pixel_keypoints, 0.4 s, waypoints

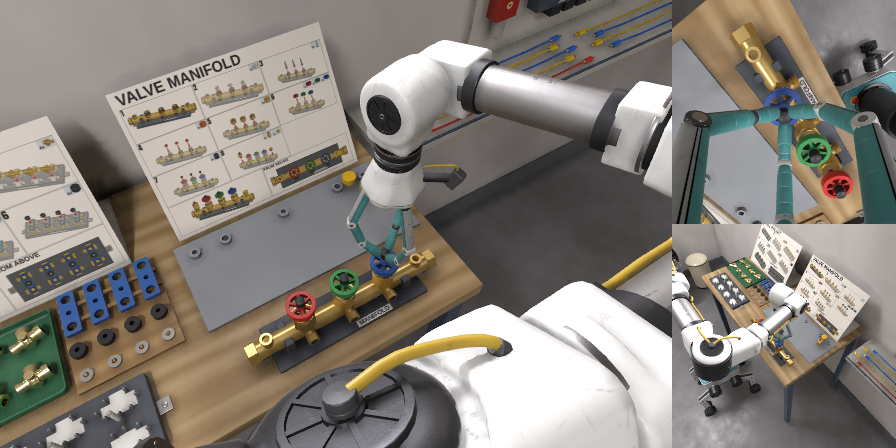R 79 43 746, 1 63 78, -54 66 -52, 10, tips 0 -11 199, 11 6 199, -9 6 199. Base. Camera 769, -3 -59 -81

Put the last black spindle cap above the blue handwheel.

R553472514550538509544550516t500510497i486493495m512492495 B500500500
